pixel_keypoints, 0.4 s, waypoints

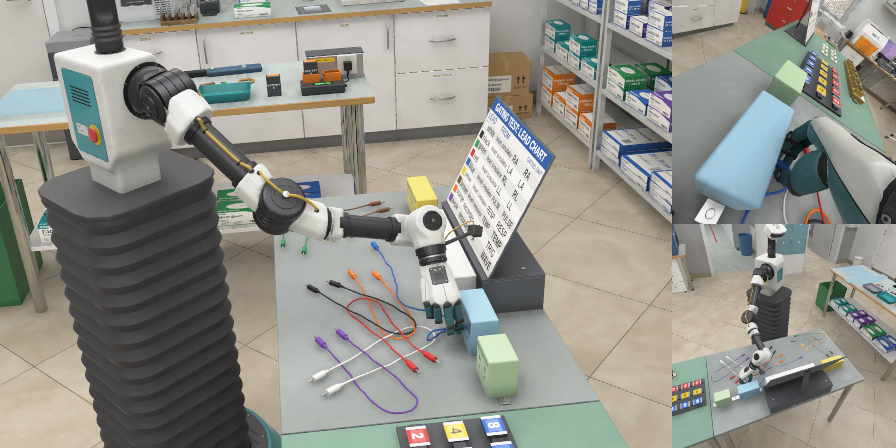R 245 215 1643, 17 88 44, 8 43 -90, 5, tips 12 36 124, 25 58 126, 6 55 125, -10 41 58, -21 40 53. Base. Camera 969, -6 -90 -44

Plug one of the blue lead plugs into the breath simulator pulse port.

R606579499612645502615657498t500497500i500502499m502502499r500499500l500500501 B500500501
